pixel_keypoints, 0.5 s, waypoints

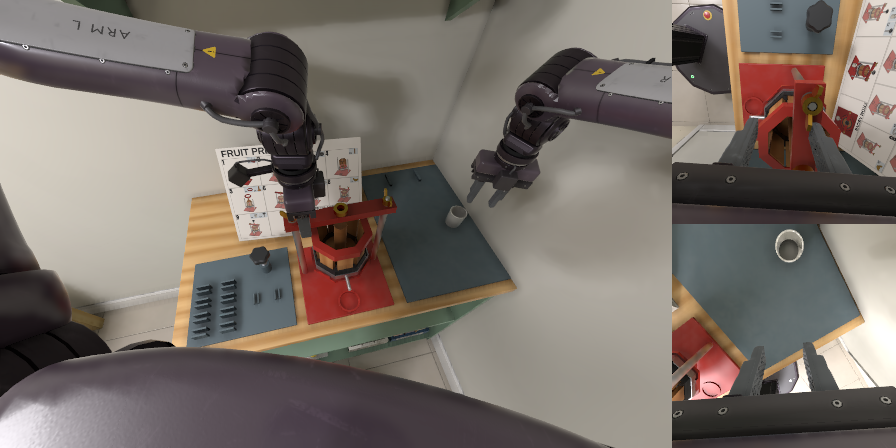R 351 -59 606, 0 58 82, 96 23 -16, 40. L -64 -10 512, 1 57 82, -16 -81 57, 54. Base. Head 11 54. Camera 729, 0 -57 -82

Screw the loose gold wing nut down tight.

R673404488631459490657467490 L439440467444486467457523480 B499500500
